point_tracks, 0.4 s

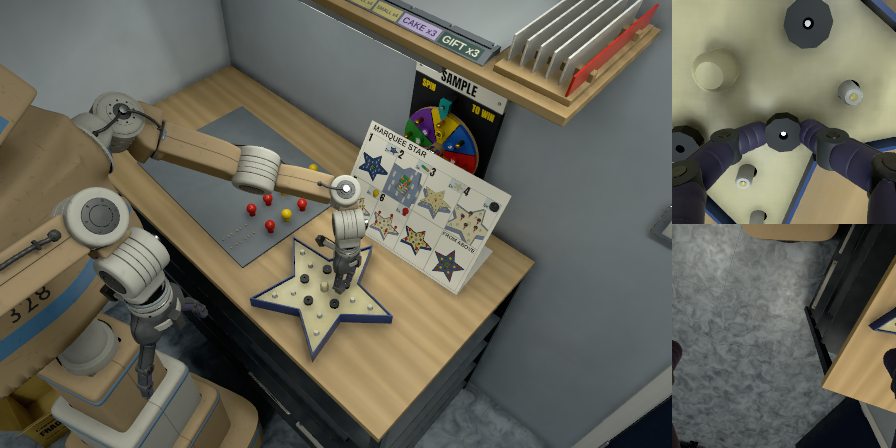R -253 197 811, -1 64 77, 41 -70 59, 126, tips 0 -74 146, 0 74 147. L 25 151 1319, -1 64 77, 51 -66 55, 16, tips 0 16 145, 0 -16 146. Base. Camera 1158, 1 -64 -77
0: (155.4, 309.2, 0.719)
1: (146.0, 388.9, 0.769)
2: (200.8, 310.7, 0.854)
3: (0.000, -0.074, 0.146)
4: (0.000, 0.074, 0.147)
10: (346.0, 254.3, 1.226)
11: (348.2, 276.8, 1.329)
12: (341.1, 287.0, 1.309)
13: (0.000, 0.016, 0.145)
14: (0.000, -0.016, 0.146)
base: (0.000, 0.000, 0.000)

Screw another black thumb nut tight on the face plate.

0: (155.5, 309.2, 0.719)
1: (146.1, 388.9, 0.769)
2: (200.9, 310.7, 0.854)
10: (345.8, 254.5, 1.228)
11: (348.8, 275.8, 1.333)
12: (340.0, 288.3, 1.308)
13: (0.000, 0.020, 0.145)
14: (0.000, -0.020, 0.146)
